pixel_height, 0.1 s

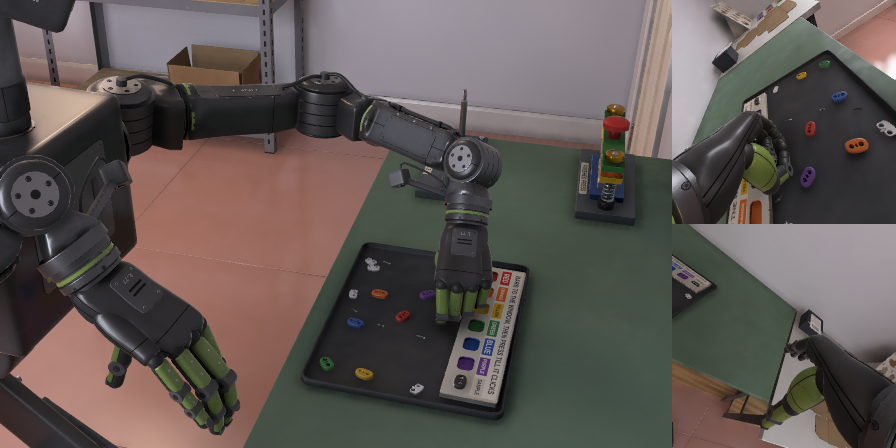R -152 578 657, 0 100 0, 94 0 -33, 96, tips 15 -12 123, 21 106 124, 4 106 125, -13 107 122, -28 104 102. L 152 788 1048, -8 100 -1, 11 2 99, 0, tips 18 -39 107, 19 -53 108, 7 -43 69, -10 -41 61, -21 -40 55. Base. Camera 789, 0 52 86, 100 0 0

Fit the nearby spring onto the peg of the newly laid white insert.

R169389211500500500500 L443317000500500500500t500498499i500502499m500500500r500500500l500500500 B500500500
